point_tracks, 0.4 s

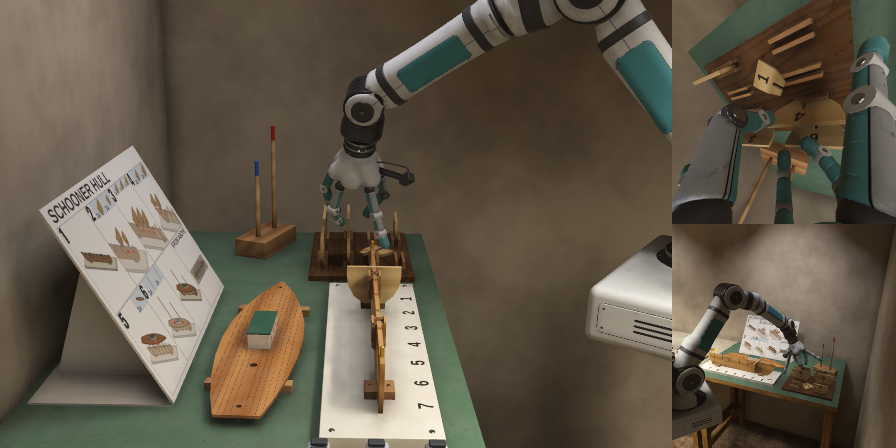R 30 -22 1501, -8 76 64, -97 9 -23, 44, tips 0 -31 146, 109 -35 133, 17 24 146, -17 24 146, -112 -37 130. Base. Camera 517, 1 -96 -28
0: (356.7, 161.4, 1.423)
1: (366.2, 210.1, 1.508)
2: (334.6, 212.8, 1.493)
3: (0.000, -0.031, 0.146)
4: (0.109, -0.035, 0.133)
5: (0.017, 0.024, 0.146)
6: (-0.017, 0.024, 0.146)
7: (-0.112, -0.037, 0.130)
base: (0.000, 0.000, 0.000)

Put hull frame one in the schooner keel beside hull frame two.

0: (362.9, 158.2, 1.438)
1: (372.0, 206.2, 1.528)
2: (335.9, 215.0, 1.488)
3: (0.000, -0.040, 0.146)
4: (0.113, -0.037, 0.129)
5: (0.023, 0.032, 0.146)
6: (-0.023, 0.032, 0.146)
7: (-0.112, -0.037, 0.129)
